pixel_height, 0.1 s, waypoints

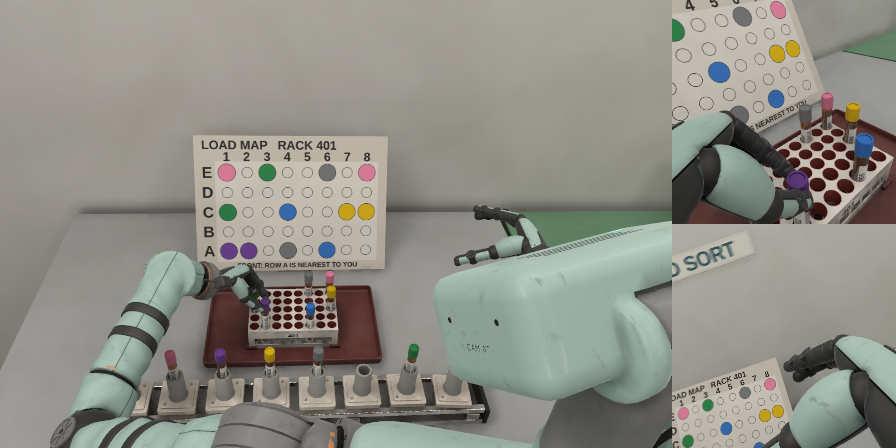R 211 492 604, -82 37 44, 41 -16 90, 81, tips 13 -10 103, 18 89 104, 3 90 105. L -101 768 725, 60 78 -14, -23 0 -97, 5, tips 13 -27 105, 13 -50 106, 5 -38 53. Camera 883, 3 62 78, 100 -5 0

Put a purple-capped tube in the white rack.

R471234392500500500500 L262305107499500500495t502490498i502511497m500500500
